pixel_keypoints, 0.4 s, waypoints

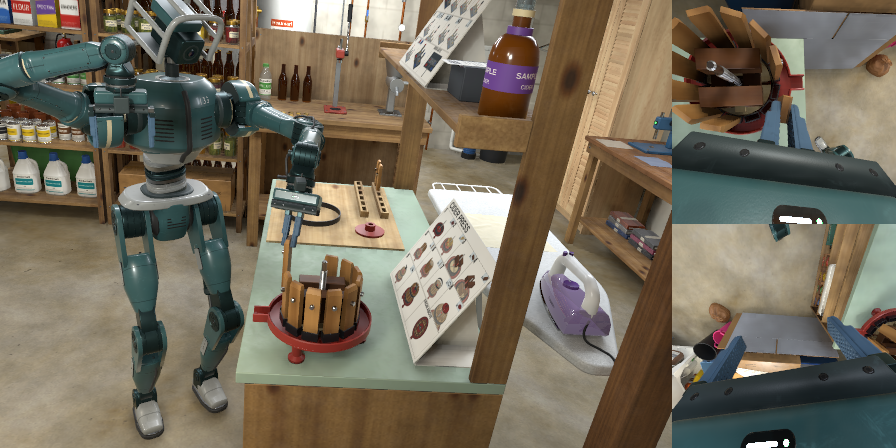R -496 -192 1271, -10 91 41, 94 -6 35, 110. L -111 42 1288, -19 98 -4, -97 -18 15, 11. Base. Camera 798, 9 -91 -41

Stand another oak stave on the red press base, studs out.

R286299500 L461467483447541482456544483 B500500500
